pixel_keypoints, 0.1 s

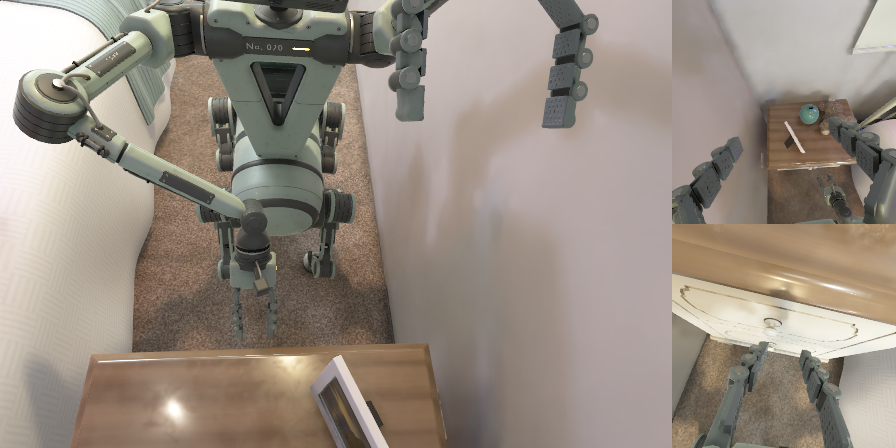R -164 210 872, -6 91 40, -99 0 -14, 48. L 115 -75 327, -3 98 20, -96 2 -27, 116. Camera 1445, 12 -53 -84

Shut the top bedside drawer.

R418565501440638508398640505 L666115500
